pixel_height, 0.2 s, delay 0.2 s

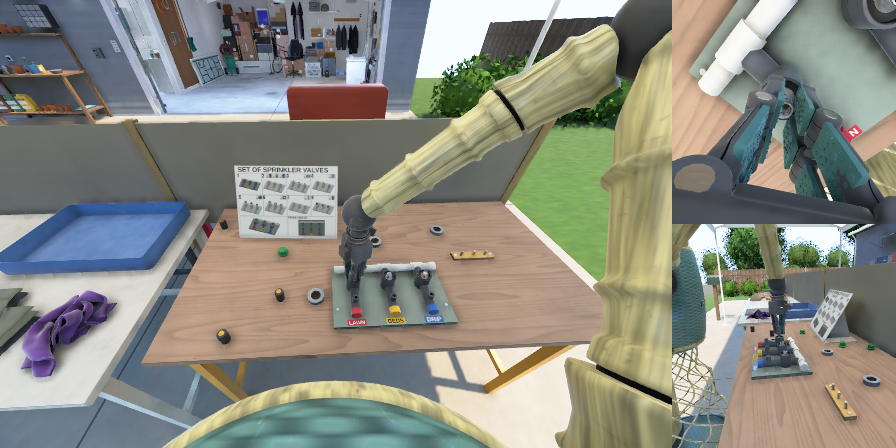R 57 568 430, 0 100 0, 50 0 -87, 11. Base. Head 0 41. Camera 666, 0 65 76, 100 0 0

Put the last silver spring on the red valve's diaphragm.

R353272088500500500498 B500500500
